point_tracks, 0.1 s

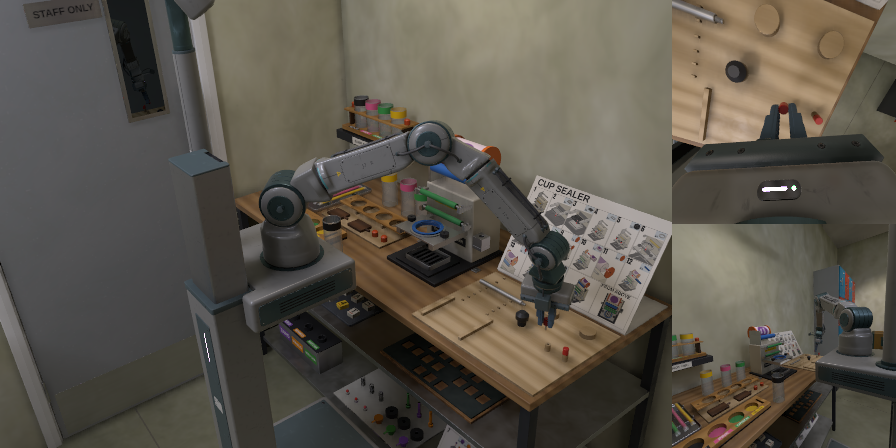R 507 234 1535, 17 78 60, 85 19 -49, 13. Base. Camera 1785, -7 -89 -46
0: (546.4, 283.7, 1.463)
1: (538.2, 318.0, 1.543)
2: (551.8, 321.5, 1.527)
base: (0.000, 0.000, 0.000)

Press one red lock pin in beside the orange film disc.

0: (541.8, 262.2, 1.492)
1: (535.1, 297.6, 1.569)
2: (543.5, 299.1, 1.561)
